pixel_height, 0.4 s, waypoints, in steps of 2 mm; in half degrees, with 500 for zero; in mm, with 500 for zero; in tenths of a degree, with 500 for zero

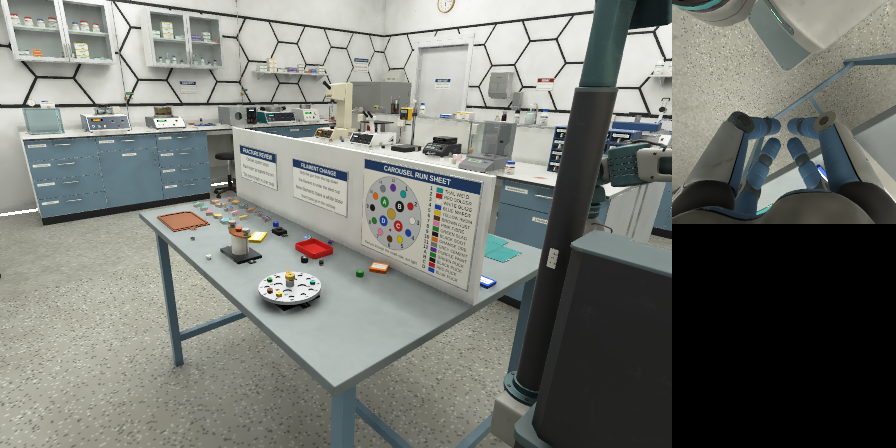R 571 423 853, 1 100 0, -74 0 67, 20, tips 0 -19 157, 20 0 157, 0 20 157, -20 0 157. Base. Camera 1407, 1 33 94, 100 -2 0

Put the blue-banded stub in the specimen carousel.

R568276492500500500500t500500500i500500500m500500500r500500500 B609499494
